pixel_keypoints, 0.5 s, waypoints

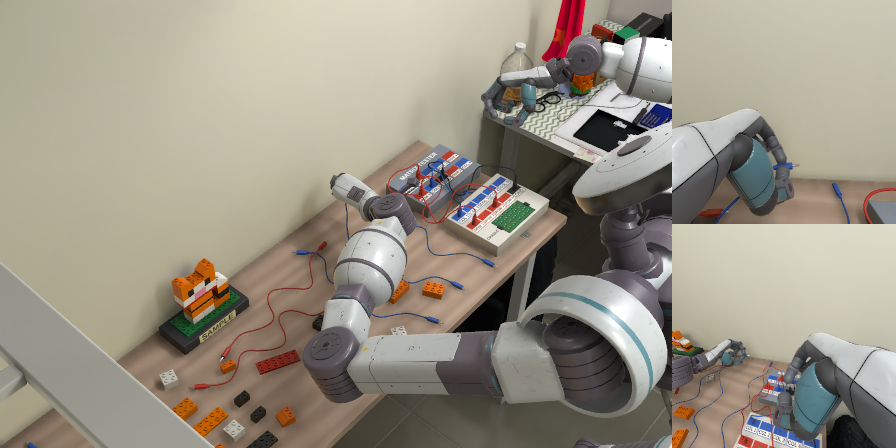R 402 -250 2152, -37 90 25, -75 -45 49, 6, tips 24 39 134, 26 78 135, 9 54 92. L 35 -75 2238, -6 9 99, 86 51 0, 0, tips 25 -43 133, 27 -68 136, 9 -56 79. Camera 1560, -1 -73 -68

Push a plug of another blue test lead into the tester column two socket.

R682279500667351499656343501t500500500i499499500m500500500 L525426491522438491518428491t501495498i501505497m500500499
